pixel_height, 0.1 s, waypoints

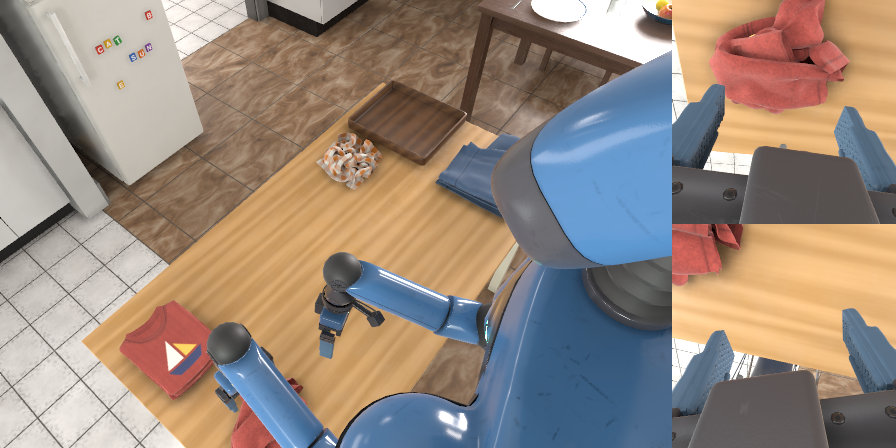R -29 1024 457, -10 99 -13, 33 15 93, 93. L -205 1024 339, 0 100 0, 68 0 73, 94. Base. Camera 1213, -2 80 60, 100 2 0

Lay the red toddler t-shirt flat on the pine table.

R332333187498492504499 L247383186500498501500 B500500500
